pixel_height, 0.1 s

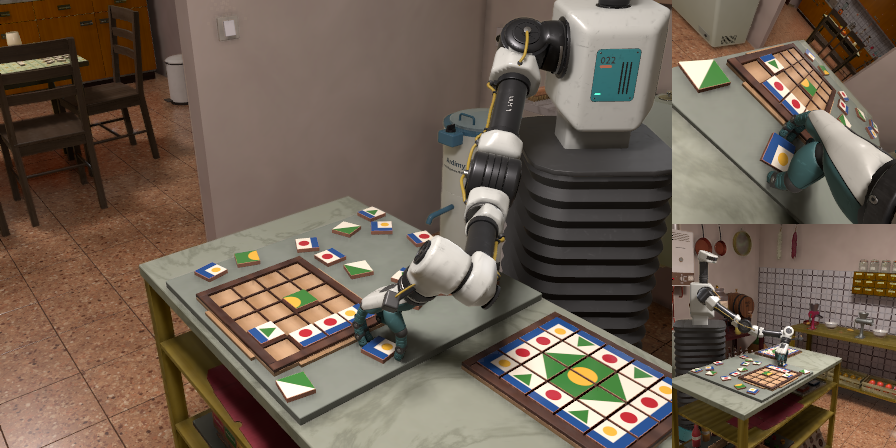R 57 719 963, 0 100 0, -74 0 67, 57, tips 15 11 125, 24 83 125, 6 83 125, -10 40 66, -22 39 60. Base. Camera 751, -1 45 90, 100 3 0

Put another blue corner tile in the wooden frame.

R381345031500500500490t500505500i500495500m500495500r500500500l500500500
